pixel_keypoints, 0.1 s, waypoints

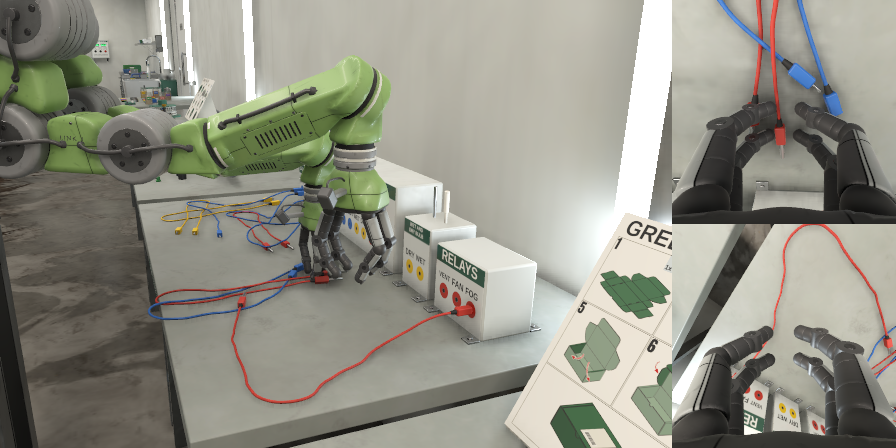R 26 64 852, 0 96 29, -89 -14 44, 22, tips 18 -19 147, 18 19 146, -18 19 147, -18 -19 146. L -34 94 1202, 0 96 28, -38 -26 89, 20, tips 18 19 146, 18 -16 146, -18 -19 146, -18 19 147. Base. Camera 454, 0 -96 -29

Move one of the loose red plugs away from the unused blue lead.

R517444500531567499503559501t500499500i500500500m500502500r500500500 L481485499478563503486574496t500500500i500490502m500501500r500500499 B500500500
